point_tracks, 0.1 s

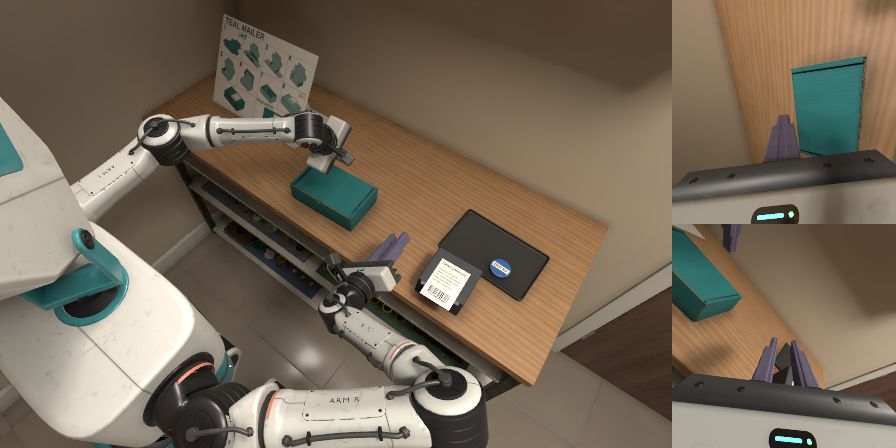R 148 37 882, 56 -53 63, 69 -11 -71, 24. L 32 -177 1027, 35 8 93, -47 88 10, 0. Base. Camera 1701, -2 -56 -83
0: (372.0, 269.2, 0.806)
1: (389.9, 239.1, 0.897)
2: (404.9, 237.6, 0.866)
10: (331.1, 147.0, 0.914)
11: (344.8, 162.1, 1.028)
12: (348.2, 155.6, 1.026)
base: (0.000, 0.000, 0.000)

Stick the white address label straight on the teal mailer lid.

0: (371.8, 277.5, 0.806)
1: (394.3, 246.7, 0.891)
2: (408.2, 244.6, 0.855)
